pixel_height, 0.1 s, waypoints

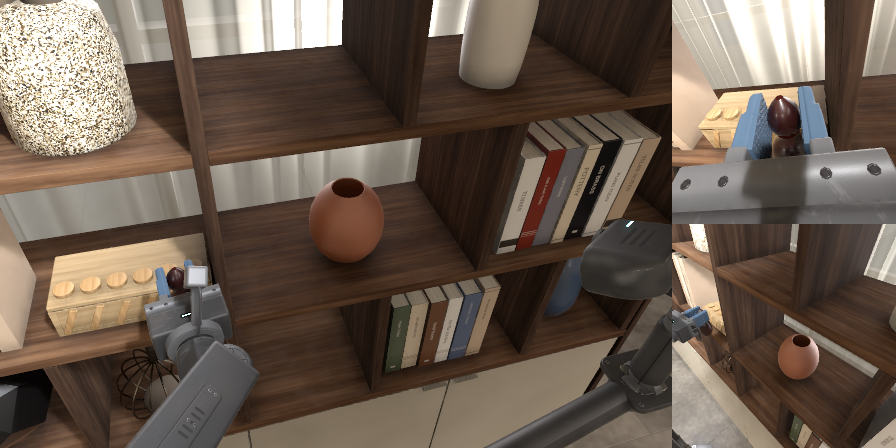R -207 528 490, -41 -5 91, 91 0 41, 27. Camera 700, 2 65 76, 100 -2 0

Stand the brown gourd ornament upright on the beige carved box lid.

R142283169500493500473
